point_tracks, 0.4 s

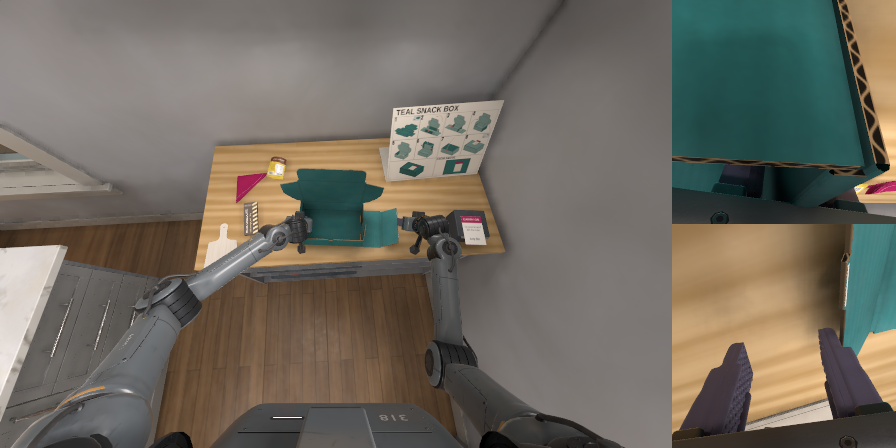R 280 -6 887, -8 -8 99, -99 -8 -8, 50. L -142 -17 918, -7 -18 98, -99 -7 -8, 26. Base. Head 0 69. Camera 876, 0 -36 -93
0: (419.4, 224.1, 0.767)
1: (414.3, 222.1, 0.890)
2: (397.1, 220.8, 0.884)
10: (297.6, 224.5, 0.800)
11: (294.7, 218.5, 0.916)
12: (306.0, 219.3, 0.920)
base: (0.000, 0.000, 0.000)
head: (-0.001, 1.200)

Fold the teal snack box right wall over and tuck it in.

0: (407.0, 223.0, 0.759)
1: (400.1, 221.3, 0.883)
2: (383.4, 219.1, 0.869)
10: (298.5, 226.9, 0.809)
11: (295.3, 220.0, 0.924)
12: (306.5, 220.7, 0.928)
